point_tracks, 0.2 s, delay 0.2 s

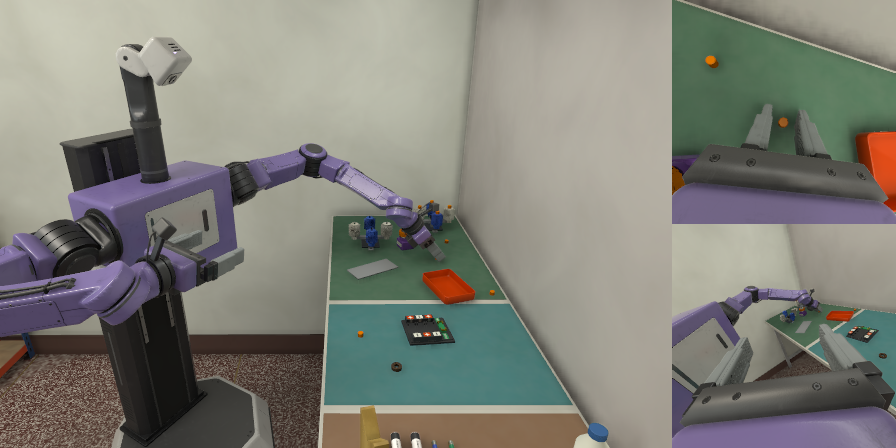R -224 44 829, 49 -28 82, 86 30 -42, 94. L 328 95 1427, 65 67 36, 11 39 -91, 34. Camera 667, -1 -92 -39
0: (163.2, 269.8, 0.731)
1: (193.3, 236.9, 0.853)
2: (238.9, 256.3, 0.806)
10: (415.2, 227.7, 1.383)
11: (439.6, 256.4, 1.402)
12: (434.3, 248.9, 1.451)

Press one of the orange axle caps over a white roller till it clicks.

10: (415.3, 227.7, 1.383)
11: (437.9, 254.0, 1.417)
12: (436.0, 251.2, 1.436)
